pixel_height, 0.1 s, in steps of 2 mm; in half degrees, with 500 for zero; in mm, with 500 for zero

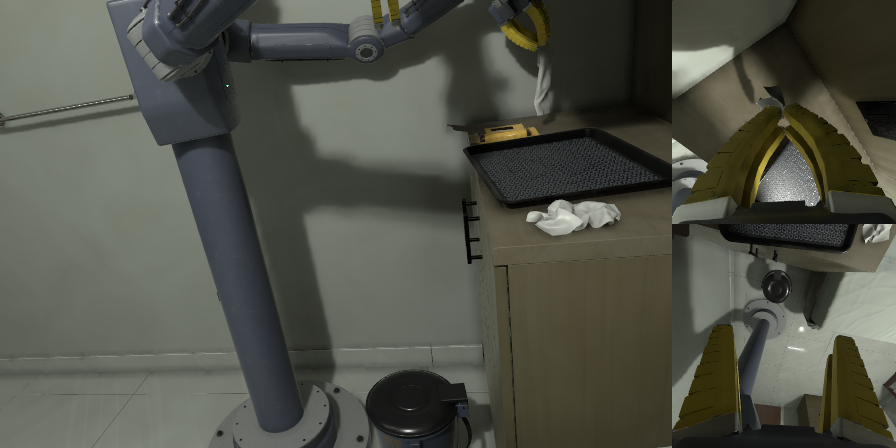R 93 24 987, 0 100 0, -9 0 -100, 110. L 497 138 1304, 55 83 -1, 63 -43 -65, 0. Camera 1252, -7 37 92, 98 18 0

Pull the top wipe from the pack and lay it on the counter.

L541042557500500500501
